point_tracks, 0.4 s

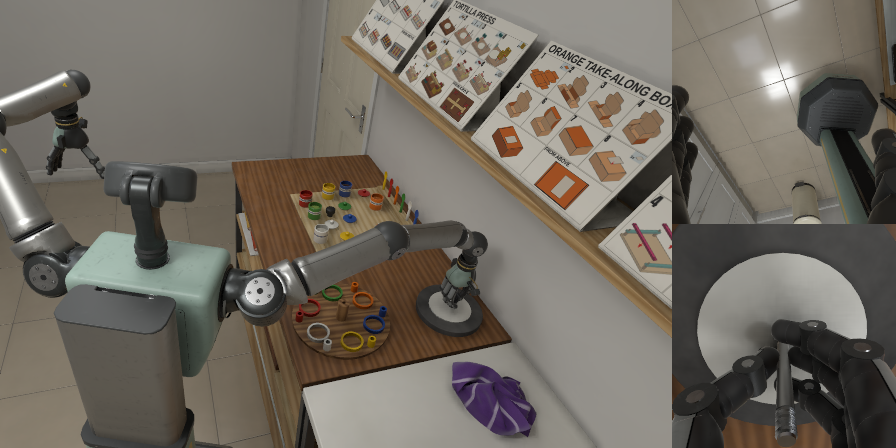R 380 249 1542, -14 81 57, -94 8 -34, 4, tips 0 -12 145, 23 1 144, 0 10 147, -23 -2 143. L -777 -162 1422, -12 81 58, 99 15 0, 126, tips 0 76 145, 23 -74 147, 0 -74 147, -23 -74 147. Base. Camera 1104, 12 -81 -58
0: (462.2, 271.6, 1.473)
1: (454.6, 298.6, 1.546)
2: (448.3, 299.6, 1.538)
3: (0.000, -0.012, 0.145)
4: (0.023, 0.001, 0.144)
5: (0.000, 0.010, 0.147)
6: (-0.023, -0.002, 0.143)
10: (69.1, 132.8, 1.353)
11: (101.3, 172.9, 1.422)
12: (53.4, 165.8, 1.423)
13: (0.000, 0.076, 0.145)
14: (0.023, -0.074, 0.147)
15: (0.000, -0.074, 0.147)
16: (-0.023, -0.074, 0.147)
base: (0.000, 0.000, 0.000)

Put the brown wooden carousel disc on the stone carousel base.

0: (454.0, 272.4, 1.463)
1: (445.7, 299.7, 1.535)
2: (440.5, 300.5, 1.528)
3: (0.000, 0.004, 0.138)
5: (0.000, 0.001, 0.143)
6: (-0.023, -0.001, 0.143)
10: (68.3, 133.0, 1.353)
11: (100.7, 173.0, 1.422)
12: (52.8, 166.0, 1.422)
